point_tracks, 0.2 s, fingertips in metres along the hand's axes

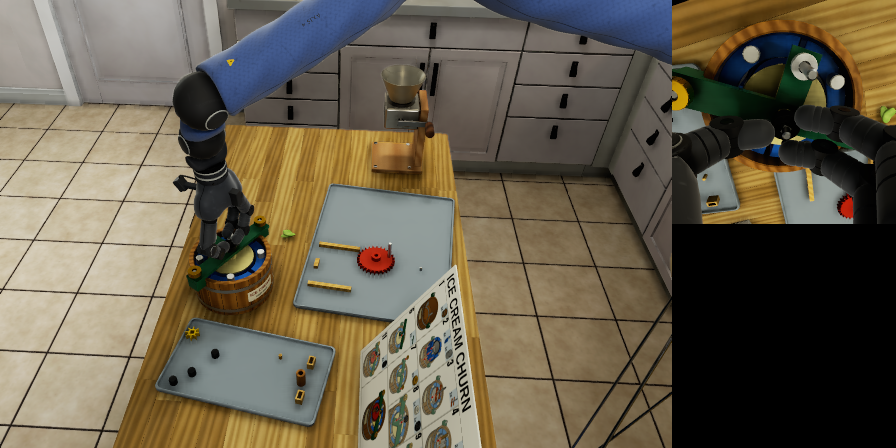R -214 40 1174, 5 71 70, 39 -66 65, 9, tips 0 -19 159, 15 18 161, -15 7 157. Base. Camera 947, 1 -74 -67
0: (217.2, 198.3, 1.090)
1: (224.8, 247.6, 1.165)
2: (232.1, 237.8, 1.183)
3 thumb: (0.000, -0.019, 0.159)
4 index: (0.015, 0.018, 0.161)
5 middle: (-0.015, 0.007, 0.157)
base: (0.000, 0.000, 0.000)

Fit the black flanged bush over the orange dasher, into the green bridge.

0: (221.3, 198.8, 1.097)
1: (224.8, 249.8, 1.167)
2: (233.4, 238.9, 1.190)
3 thumb: (0.000, -0.023, 0.159)
4 index: (0.015, 0.021, 0.161)
5 middle: (-0.015, 0.010, 0.157)
